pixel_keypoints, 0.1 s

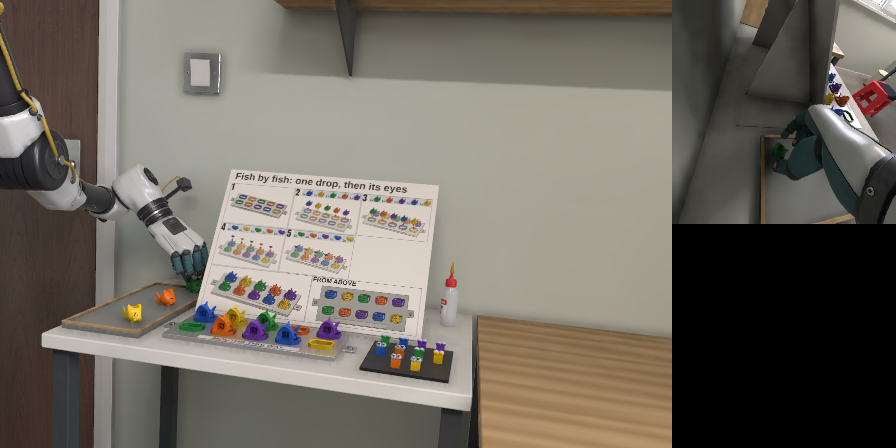R -288 113 1263, 11 93 36, 80 13 -59, 20, tips 15 22 125, 15 72 126, 6 43 74, -10 40 66, -21 39 60. Base. Camera 336, 6 -99 -13

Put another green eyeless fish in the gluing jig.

R348507501355584500366590503t500500500i500499500m500500499r500501499l500500500 B500500500
